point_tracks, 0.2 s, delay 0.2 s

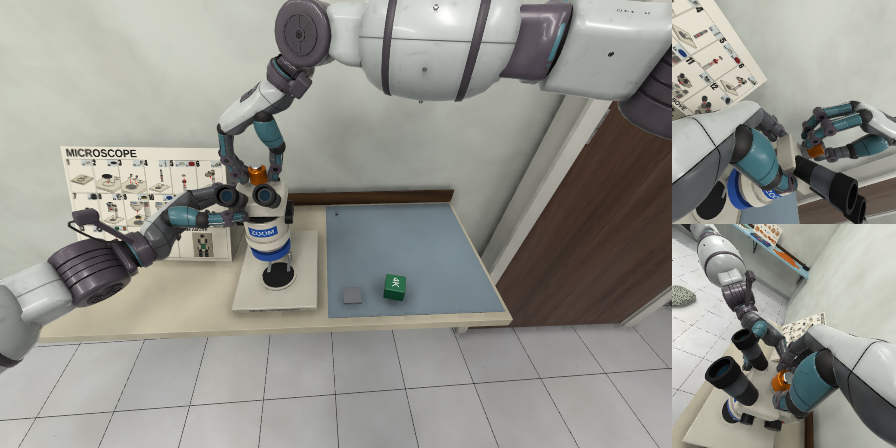R -150 -100 552, 1 73 69, -100 -6 7, 33, tips 21 31 153, 34 85 155, 9 85 155. L -194 -37 568, 98 -14 16, 21 56 -80, 74, tips 19 -20 156, 33 -111 157, 9 -118 154. Base. Head -3 43. Camera 1355, 0 -74 -68
0: (243.0, 108.7, 0.470)
1: (270.7, 171.7, 0.551)
2: (243.7, 170.3, 0.554)
3: (0.021, 0.031, 0.153)
4: (0.034, 0.085, 0.155)
5: (0.009, 0.085, 0.155)
10: (172.2, 212.3, 0.549)
11: (235.3, 216.9, 0.530)
12: (238.3, 192.8, 0.606)
13: (0.019, -0.020, 0.156)
14: (0.033, -0.111, 0.157)
15: (0.009, -0.118, 0.154)
base: (0.000, 0.000, 0.000)
head: (-0.053, 0.746)

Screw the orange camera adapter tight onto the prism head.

0: (242.4, 109.4, 0.471)
1: (269.4, 167.4, 0.564)
2: (243.3, 176.4, 0.541)
3: (0.022, 0.031, 0.153)
10: (172.3, 212.1, 0.550)
11: (235.7, 214.4, 0.538)
12: (238.0, 194.1, 0.602)
13: (0.020, -0.036, 0.155)
14: (0.032, -0.100, 0.158)
head: (-0.050, 0.747)
